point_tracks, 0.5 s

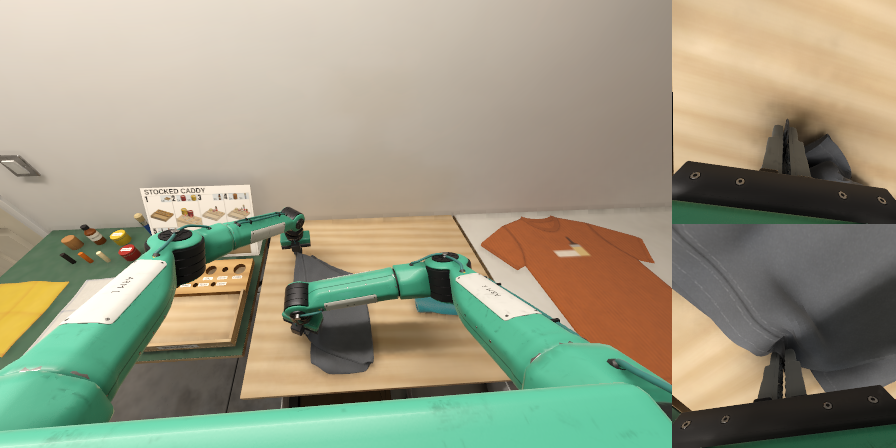R -97 341 726, 0 70 71, 94 25 -25, 4. L -155 129 935, 0 70 71, 99 -11 10, 4. Base. Camera 939, 0 -70 -71
0: (301.1, 312.9, 0.641)
1: (301.7, 326.9, 0.729)
2: (308.5, 329.7, 0.723)
10: (293.9, 234.8, 0.850)
11: (300.8, 253.5, 0.937)
12: (294.9, 254.2, 0.934)
base: (0.000, 0.000, 0.000)

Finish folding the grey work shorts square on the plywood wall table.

0: (305.5, 308.1, 0.610)
1: (305.4, 324.5, 0.696)
2: (312.9, 325.2, 0.694)
10: (295.2, 226.5, 0.824)
11: (302.1, 246.4, 0.911)
12: (296.1, 247.3, 0.909)
